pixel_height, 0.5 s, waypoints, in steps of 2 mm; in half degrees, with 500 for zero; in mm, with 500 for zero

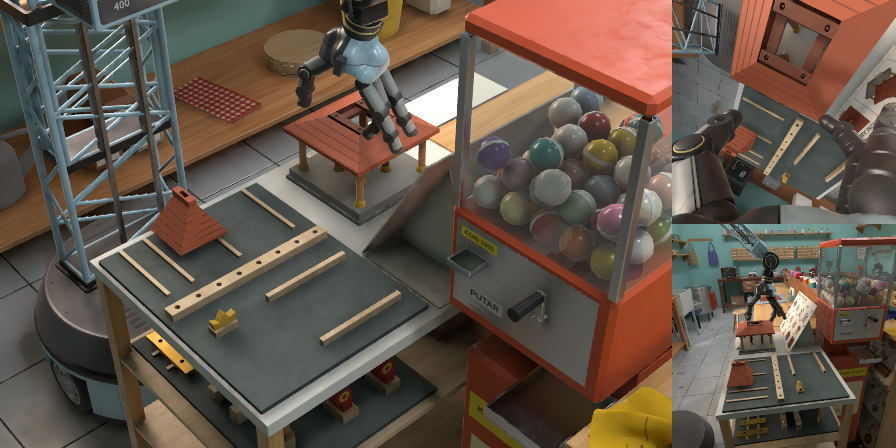R -17 986 1576, -21 97 11, 86 24 -45, 105, tips 0 -69 176, 30 124 158, 0 60 178, -30 124 157. Camera 2041, -1 62 79, 100 2 0

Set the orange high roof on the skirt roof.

R291131518497454488464t500516500i500501499m500478500r500500501
